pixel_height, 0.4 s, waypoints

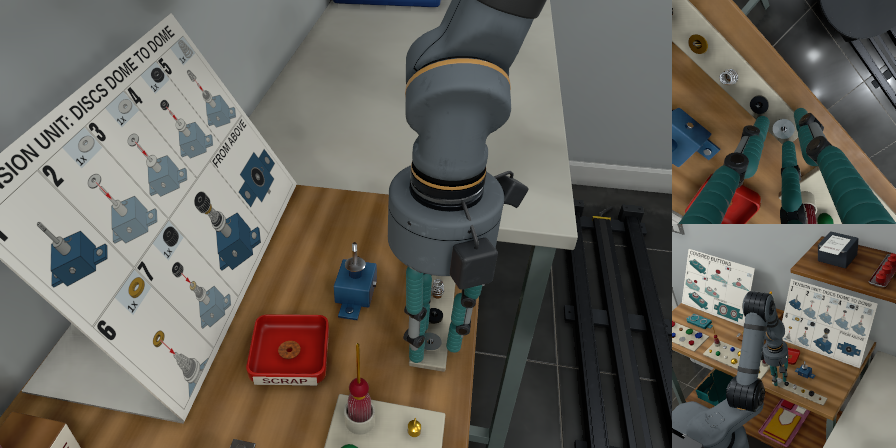R 82 501 412, -1 100 0, 97 1 -23, 35. Camera 529, -3 63 77, 100 4 0

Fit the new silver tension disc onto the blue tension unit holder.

R430335028500500500482
